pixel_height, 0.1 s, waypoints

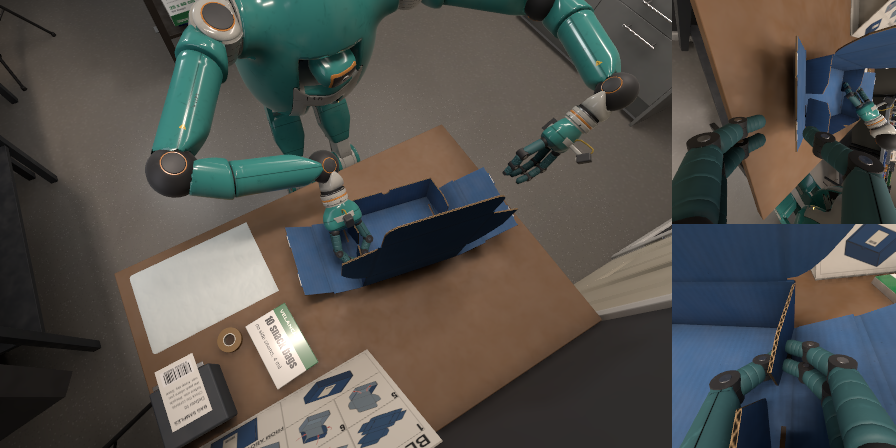R 64 784 250, 36 59 -73, -90 1 -43, 0, tips 0 -9 146, 12 8 146, -12 4 145. L 434 693 438, -57 75 -34, -74 -65 -17, 40, tips 0 30 145, 12 -28 147, -12 -28 147. Base. Camera 808, 1 92 40, 100 -1 0

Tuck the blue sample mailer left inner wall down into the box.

R357259015501500501500t500514493i500491497m500490496 L511168138505503492491t500496500i500504500m500504500 B500500500
